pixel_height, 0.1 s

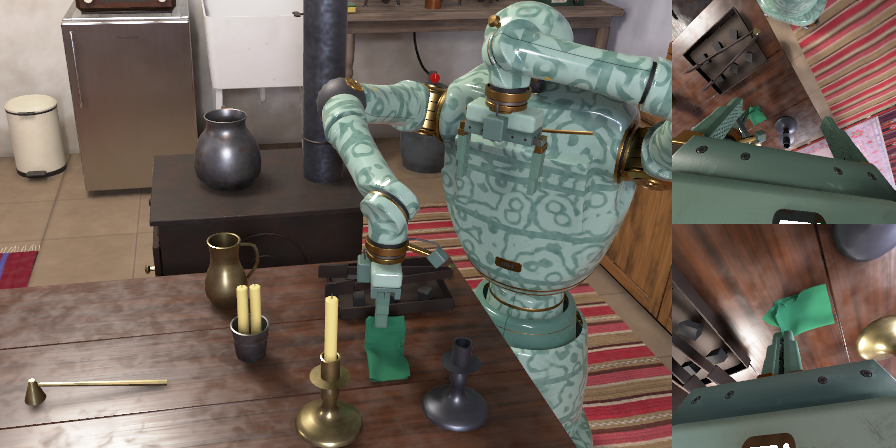R 92 709 1020, -2 100 -2, -2 -2 -100, 3. L 272 476 1089, 0 100 0, 83 0 -56, 110. Camera 776, 1 46 89, 100 -2 0

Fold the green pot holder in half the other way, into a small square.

R380320066500500500501 L495177300
